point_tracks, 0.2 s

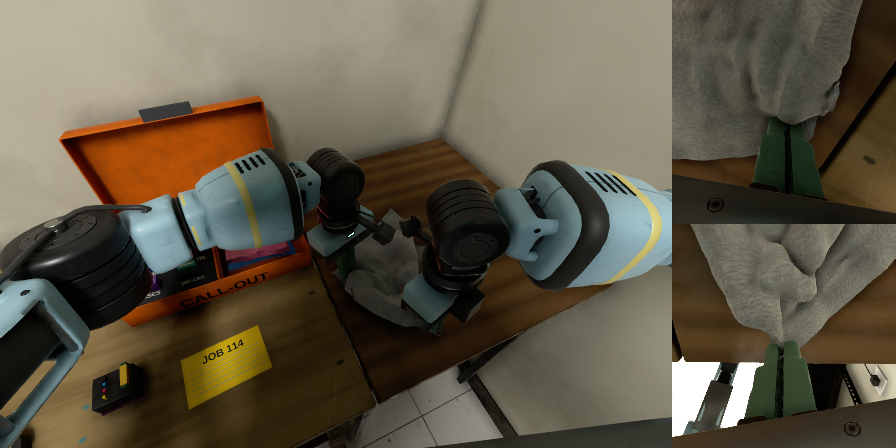R 147 150 457, 6 72 69, 79 -46 41, 2. L 21 86 580, 11 75 65, -76 49 -43, 2. Base. Head -6 49. Camera 1307, 0 -66 -75
0: (447.2, 273.5, 0.375)
1: (427.1, 325.9, 0.453)
2: (436.9, 317.2, 0.462)
10: (339.4, 221.1, 0.501)
11: (341.6, 271.1, 0.575)
12: (350.2, 264.7, 0.584)
base: (0.000, 0.000, 0.000)
head: (-0.099, 0.850)

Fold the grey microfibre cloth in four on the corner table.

0: (450.3, 272.2, 0.372)
1: (429.0, 325.4, 0.450)
2: (438.8, 316.2, 0.460)
10: (339.3, 220.4, 0.498)
11: (341.5, 270.9, 0.572)
12: (350.3, 264.1, 0.582)
